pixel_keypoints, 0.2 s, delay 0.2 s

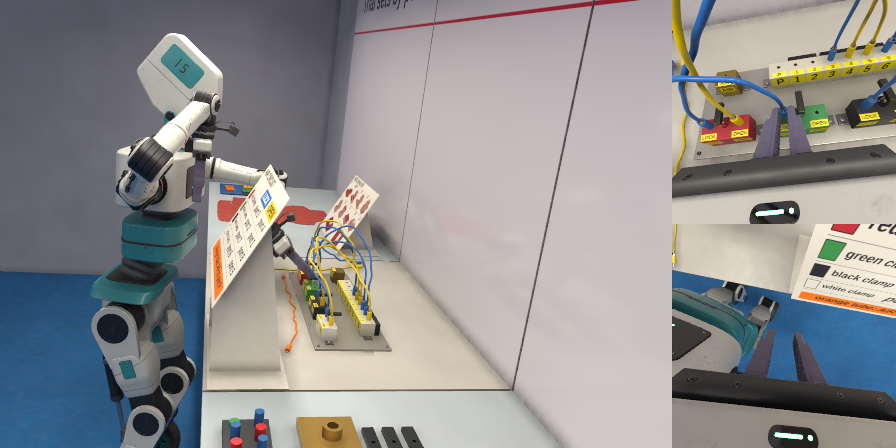R -391 -78 1678, -16 96 24, 23 28 -93, 32. L -87 165 1992, 62 71 34, 20 28 -94, 12. Base. Camera 752, 11 -96 -25

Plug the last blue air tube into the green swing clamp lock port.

R365394500361454500361460500 L450544503473583506472580500 B500500500
